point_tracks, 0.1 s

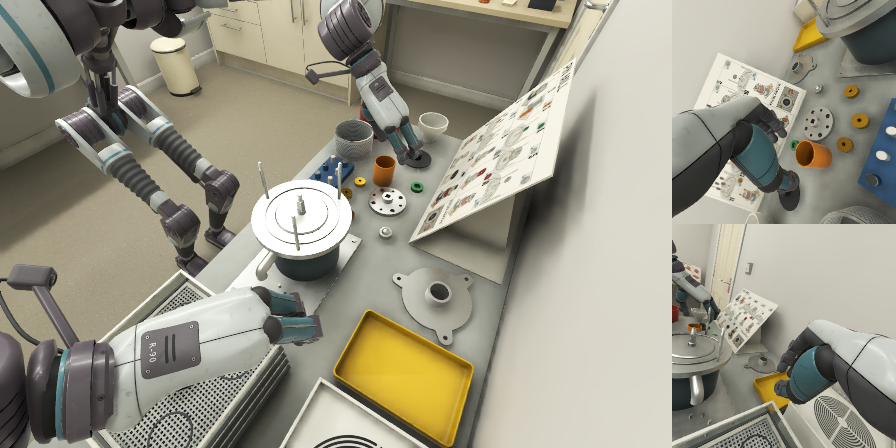R -64 123 364, 36 30 88, 89 -39 -23, 15, tips 21 40 153, 30 75 154, 6 75 154. L 130 -180 710, 32 45 83, -50 -67 55, 68, tips 21 -14 153, 30 -102 155, 6 -102 155. Base. Camera 540, 1 -63 -77
0: (206.1, 326.8, 0.258)
1: (267.6, 332.3, 0.368)
2: (292.9, 323.1, 0.360)
3: (0.021, 0.040, 0.153)
4: (0.030, 0.075, 0.154)
5: (0.006, 0.075, 0.154)
10: (381.6, 104.2, 0.610)
11: (380.7, 134.7, 0.734)
12: (403.7, 154.9, 0.686)
13: (0.021, -0.014, 0.153)
14: (0.030, -0.102, 0.155)
15: (0.006, -0.102, 0.155)
base: (0.000, 0.000, 0.000)

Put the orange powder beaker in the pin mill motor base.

0: (206.3, 327.0, 0.258)
1: (267.7, 332.4, 0.368)
2: (293.0, 323.2, 0.360)
3: (0.022, 0.040, 0.153)
4: (0.030, 0.076, 0.154)
5: (0.006, 0.076, 0.154)
10: (372.3, 115.1, 0.621)
11: (372.5, 143.2, 0.746)
12: (395.1, 163.6, 0.698)
